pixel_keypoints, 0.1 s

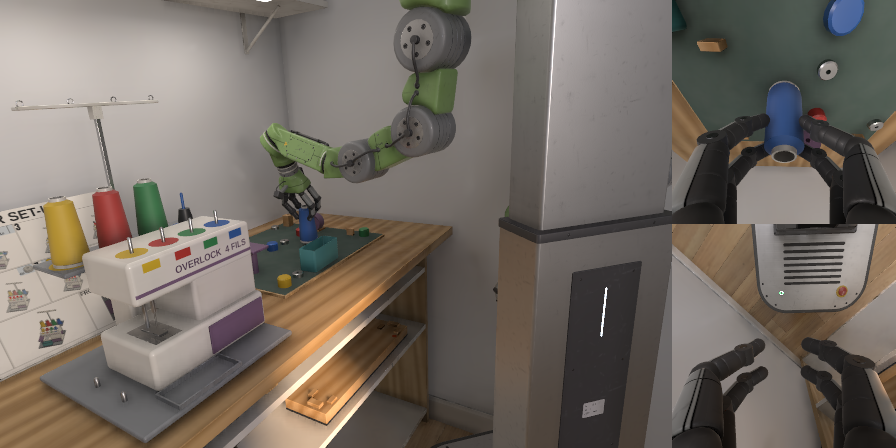R 504 224 1229, 7 96 27, -97 13 -20, 40, tips 18 -28 146, 18 28 147, -18 28 147, -18 -28 147. L -93 -35 1357, 27 78 57, -84 -9 53, 31, tips 18 23 146, 18 -24 146, -18 -21 145, -18 22 146. Base. Camera 1236, -7 -96 -27

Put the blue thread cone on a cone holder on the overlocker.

R681558500689616501668621499i500500500m500500500r500500500 L453419483461469480470470487t500491497i500513495m500509496r500489496 B500500500
